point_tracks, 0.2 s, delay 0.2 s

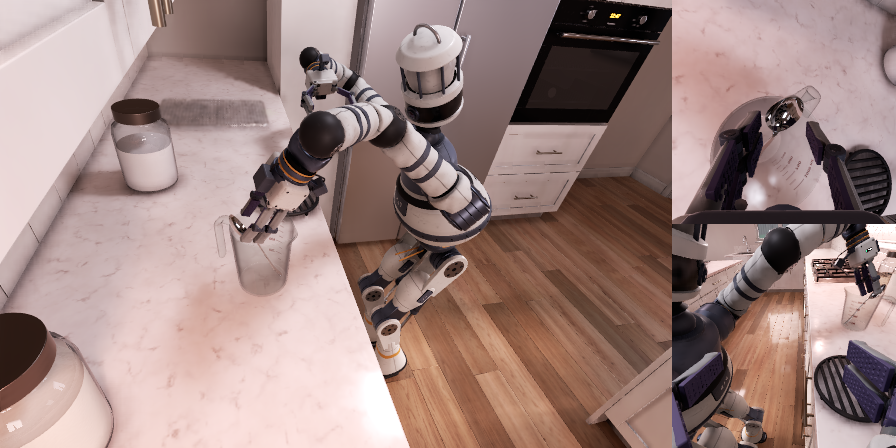R -5 -319 998, 32 83 -46, -93 18 -31, 120. L -157 -4 669, -59 56 58, -31 -82 48, 49. Camera 572, 11 -79 -61
0: (320.2, 81.2, 1.054)
1: (355.9, 106.9, 1.020)
2: (309.2, 111.0, 0.976)
10: (283.4, 180.5, 0.600)
11: (247.5, 206.3, 0.686)
12: (254.7, 236.5, 0.652)

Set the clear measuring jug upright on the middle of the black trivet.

10: (286.0, 176.3, 0.594)
11: (249.2, 202.2, 0.681)
12: (256.9, 233.8, 0.646)
